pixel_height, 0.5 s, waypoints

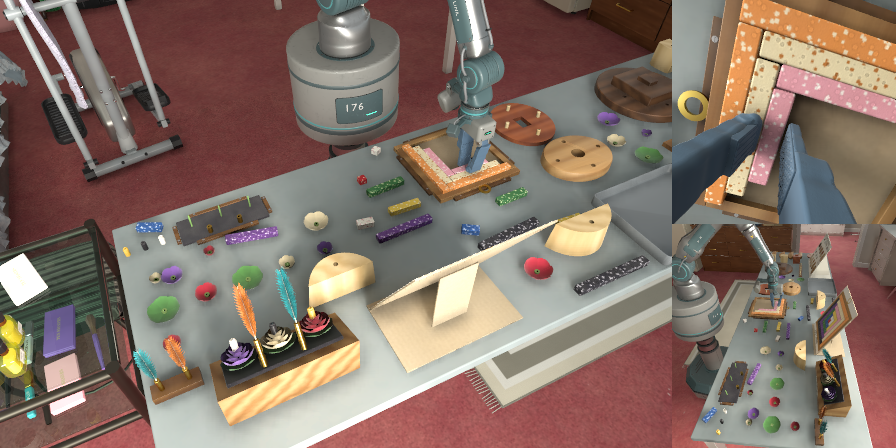R 288 831 986, 1 100 -1, -42 1 91, 22. Base. Camera 860, -3 73 69, 100 5 0

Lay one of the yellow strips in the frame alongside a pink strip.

R453155064500500501505
